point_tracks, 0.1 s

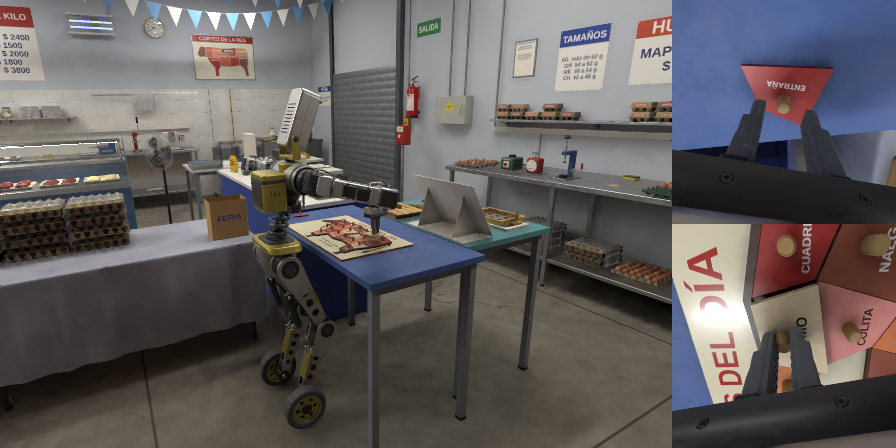R 189 32 1980, 2 96 28, -76 20 -62, 12. L -217 -101 2473, 3 96 27, -99 7 -13, 34. Base. Camera 629, -2 -96 -27
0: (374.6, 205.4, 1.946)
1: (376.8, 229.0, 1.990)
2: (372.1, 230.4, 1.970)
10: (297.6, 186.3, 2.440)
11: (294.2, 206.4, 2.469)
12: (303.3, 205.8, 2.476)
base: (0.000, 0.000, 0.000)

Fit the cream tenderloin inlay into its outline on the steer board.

0: (374.5, 206.1, 1.948)
1: (375.9, 230.1, 1.987)
2: (373.0, 230.9, 1.975)
10: (297.9, 187.5, 2.442)
11: (294.4, 207.5, 2.471)
12: (303.5, 206.9, 2.479)
